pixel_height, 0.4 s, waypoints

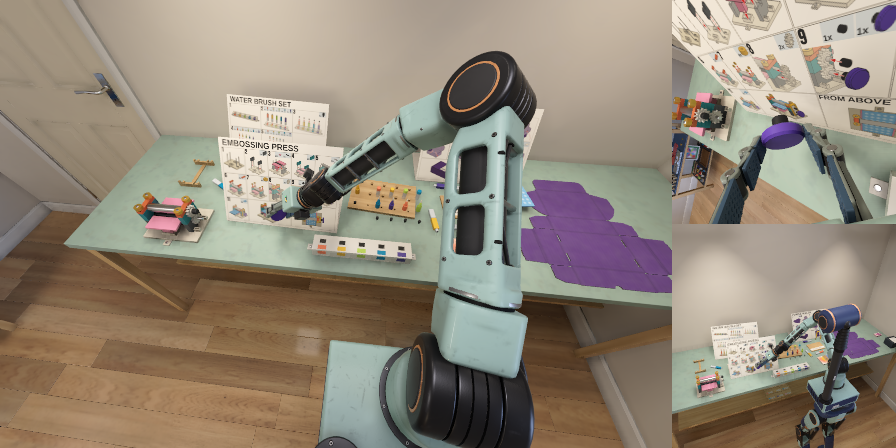R -183 634 520, -58 75 32, 81 49 33, 56. Base. Head 6 53. Camera 754, 0 80 60, 100 0 0

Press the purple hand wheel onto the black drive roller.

R252210120530451487492 B500500500
